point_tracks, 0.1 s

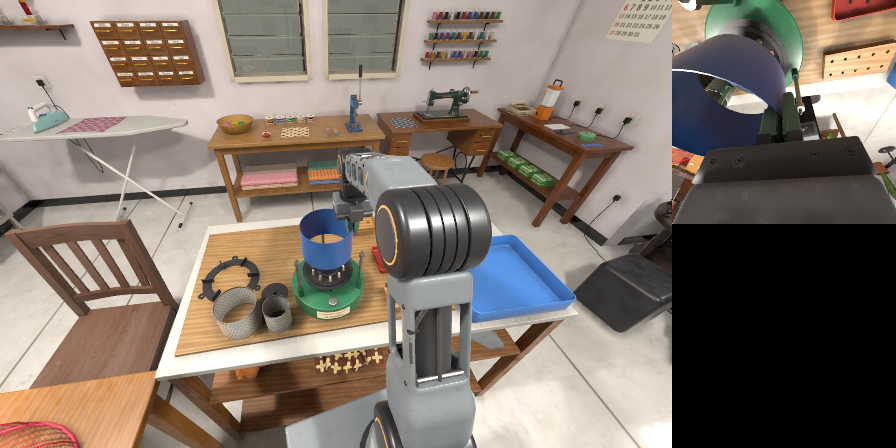R 43 8 708, 0 76 65, 98 -11 13, 4. Base. Camera 744, 0 -76 -64
0: (352.6, 188.9, 0.630)
1: (346.4, 226.5, 0.706)
2: (354.9, 225.5, 0.710)
base: (0.000, 0.000, 0.000)

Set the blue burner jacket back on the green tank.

0: (352.2, 202.7, 0.657)
1: (346.8, 237.4, 0.733)
2: (353.7, 236.5, 0.736)
